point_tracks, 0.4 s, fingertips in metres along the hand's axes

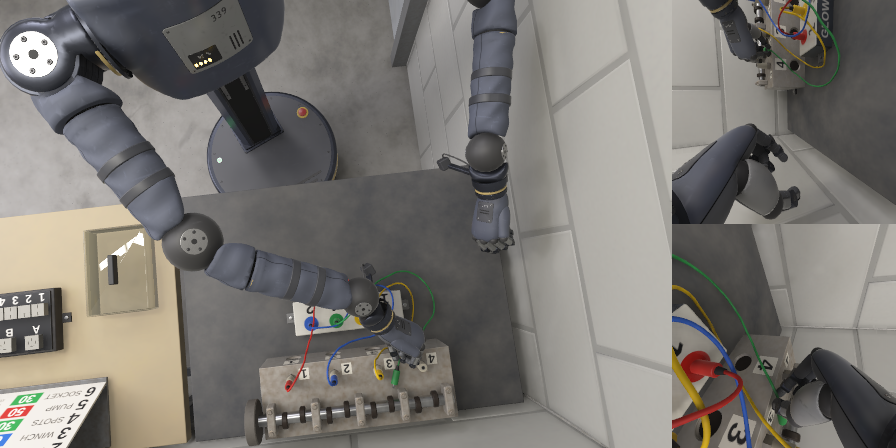R 140 286 905, -4 79 62, 100 6 -1, 0, tips 15 38 125, 16 55 127, 6 43 74, -10 40 66, -21 39 60. L 357 30 907, 65 36 66, 39 -91 11, 22, tips 15 -21 124, 16 -73 126, 6 -44 74, -10 -41 66, -21 -39 60. Base. Camera 1056, 0 -12 -99
0: (408.1, 319.3, 0.831)
1: (395.2, 354.7, 0.905)
2: (404.4, 355.4, 0.904)
3 thumb: (0.015, 0.038, 0.125)
4 index: (0.016, 0.055, 0.127)
5 middle: (0.006, 0.043, 0.074)
6 ring: (-0.010, 0.040, 0.066)
7 little: (-0.021, 0.039, 0.060)
10: (475.2, 216.0, 0.828)
11: (502.5, 227.8, 0.910)
12: (495.7, 245.7, 0.905)
13 thumb: (0.015, -0.021, 0.124)
14 index: (0.016, -0.073, 0.126)
15 middle: (0.006, -0.044, 0.074)
16 ring: (-0.010, -0.041, 0.066)
17 little: (-0.021, -0.039, 0.060)
base: (0.000, 0.000, 0.000)

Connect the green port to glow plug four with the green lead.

0: (408.0, 319.2, 0.827)
1: (394.9, 354.7, 0.901)
2: (404.3, 355.3, 0.901)
3 thumb: (0.015, 0.045, 0.124)
4 index: (0.017, 0.048, 0.124)
10: (475.2, 216.1, 0.828)
11: (502.5, 227.8, 0.910)
12: (495.6, 245.8, 0.905)
13 thumb: (0.014, -0.021, 0.124)
15 middle: (0.006, -0.044, 0.075)
16 ring: (-0.010, -0.041, 0.065)
17 little: (-0.022, -0.039, 0.060)
